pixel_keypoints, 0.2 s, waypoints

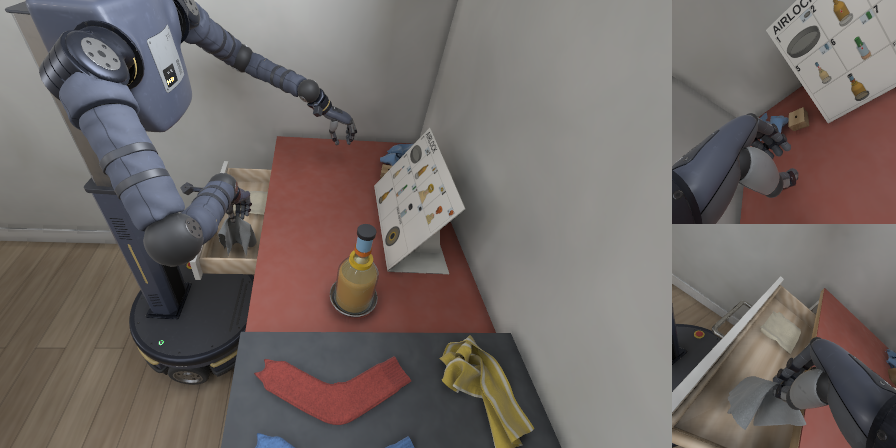R -326 -24 1103, -9 73 67, -3 -68 73, 0, tips 15 37 125, 21 51 126, 4 53 126, -13 47 122, -28 49 109. L 26 -308 1287, 6 71 70, -99 13 -5, 27, tips 15 -26 124, 21 -68 126, 4 -68 125, -12 -68 122, -27 -70 109. Base. Camera 1572, 8 -72 -69

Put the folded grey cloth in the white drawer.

R394444513397493507399485514t502518494i499489496m501495498r500500500l500501500 L504330500501376500511374500t500500500l500500500 B500500500
